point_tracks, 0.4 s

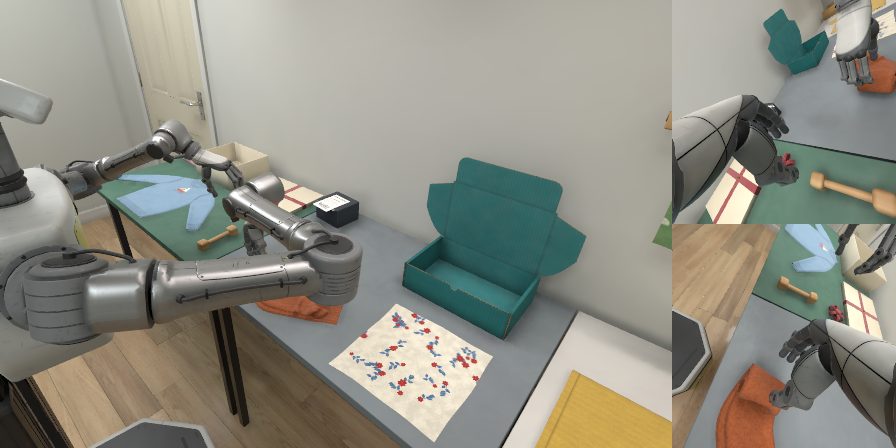R -215 96 1074, 12 95 30, -50 -20 84, 56, tips 13 15 134, 25 86 135, 7 87 135, -11 87 132. L -358 -104 1252, 16 85 50, -99 14 8, 56, tips 13 -14 134, 24 -86 135, 7 -87 135, -11 -87 132. Base. Camera 724, 1 -86 -51
0: (250.1, 216.5, 1.039)
1: (262.6, 261.5, 1.043)
2: (253.5, 253.9, 1.106)
3: (0.013, 0.015, 0.134)
4: (0.025, 0.086, 0.135)
5: (0.007, 0.087, 0.135)
6: (-0.011, 0.087, 0.132)
10: (212.5, 156.4, 1.191)
11: (213.2, 192.8, 1.255)
12: (235.8, 189.2, 1.249)
13: (0.013, -0.014, 0.134)
14: (0.024, -0.086, 0.135)
15: (0.007, -0.087, 0.135)
16: (-0.011, -0.087, 0.132)
base: (0.000, 0.000, 0.000)

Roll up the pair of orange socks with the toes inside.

0: (248.7, 221.1, 1.049)
1: (262.2, 265.3, 1.050)
2: (253.4, 258.7, 1.113)
3: (0.013, 0.016, 0.134)
5: (0.007, 0.086, 0.135)
6: (-0.011, 0.086, 0.132)
10: (212.3, 156.3, 1.188)
11: (213.1, 192.8, 1.252)
12: (235.8, 189.2, 1.246)
14: (0.025, -0.087, 0.135)
15: (0.006, -0.088, 0.135)
16: (-0.011, -0.088, 0.132)
